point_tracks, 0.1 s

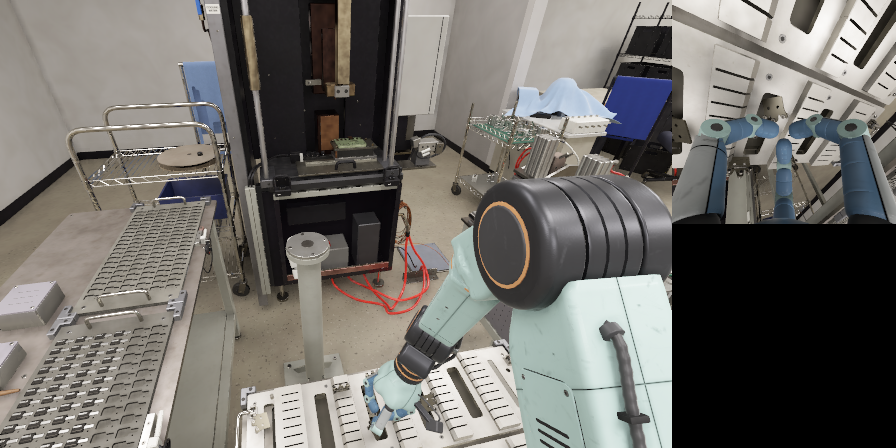R 86 400 669, -32 84 44, -94 -24 -23, 13, tips 0 -15 133, 13 7 132, -12 7 132. Base. Camera 1550, 0 -84 -54
0: (400.4, 379.9, 0.616)
1: (384.0, 417.0, 0.672)
2: (369.2, 415.4, 0.665)
3: (0.000, -0.015, 0.133)
4: (0.013, 0.007, 0.132)
5: (-0.012, 0.007, 0.132)
base: (0.000, 0.000, 0.000)

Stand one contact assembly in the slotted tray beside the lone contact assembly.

0: (398.9, 383.5, 0.620)
1: (382.8, 420.0, 0.677)
2: (367.9, 418.3, 0.669)
4: (0.013, 0.008, 0.133)
5: (-0.013, 0.008, 0.133)
